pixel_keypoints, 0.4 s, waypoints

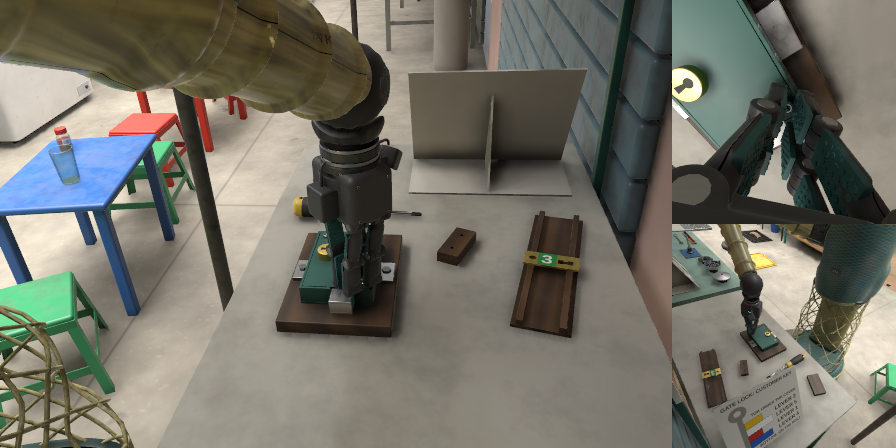R 25 59 701, 7 85 52, 55 40 -73, 8. Camera 1276, -8 -85 -52

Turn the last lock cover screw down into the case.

R514435510520559506518573512
